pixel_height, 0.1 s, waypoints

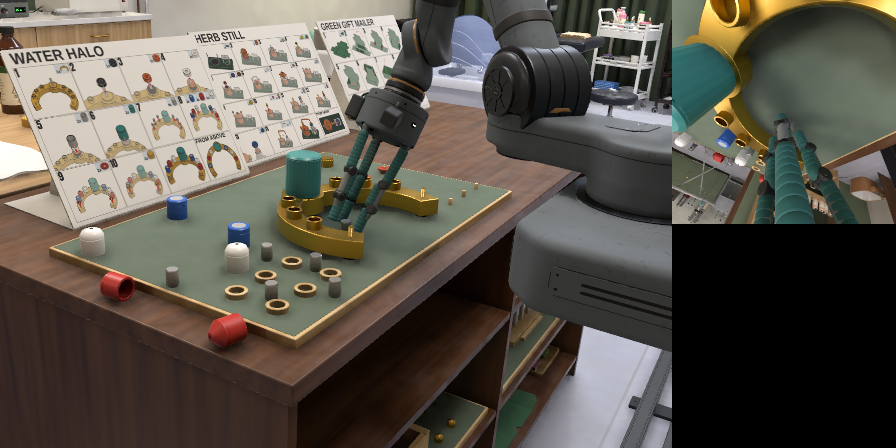R 33 381 1053, -38 88 -28, 72 47 51, 34. Base. Camera 426, 1 35 94, 100 -4 0

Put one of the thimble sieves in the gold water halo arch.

R344215047518500474500 B500500500
